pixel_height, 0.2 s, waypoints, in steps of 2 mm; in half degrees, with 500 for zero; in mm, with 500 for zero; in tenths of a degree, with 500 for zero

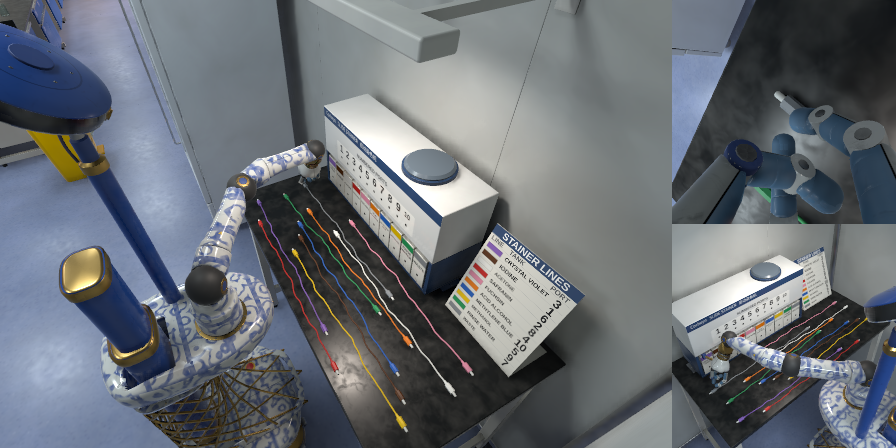R -164 995 1290, -24 86 44, 42 50 -75, 21, tips 0 28 101, 12 7 147, -12 6 147. Base. Camera 1892, -2 70 71, 100 3 0

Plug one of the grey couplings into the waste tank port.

R306181439500500500501t500500501i500500500m500500500 B500500500
